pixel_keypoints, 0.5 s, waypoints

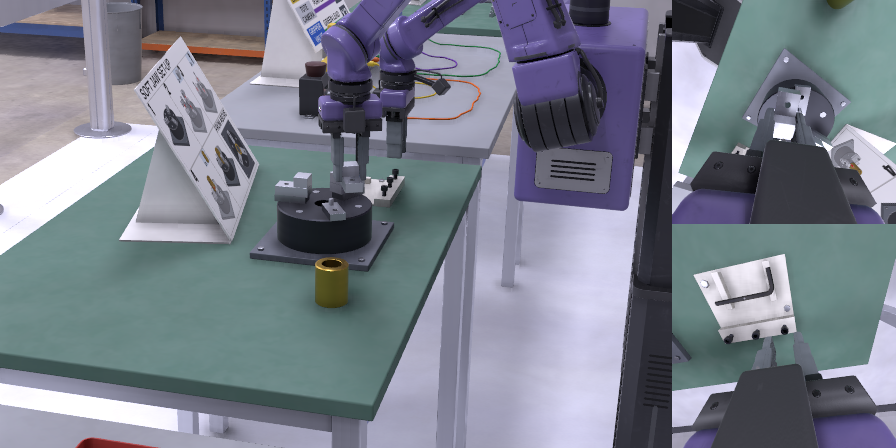R 116 -144 2126, 0 93 36, 25 -35 90, 28. L 22 -84 1790, 0 93 36, -99 6 -16, 28. Base. Camera 708, 1 -93 -36

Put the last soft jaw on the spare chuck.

R560302502556398502561387502 L495329504488437505500436504 B500500500
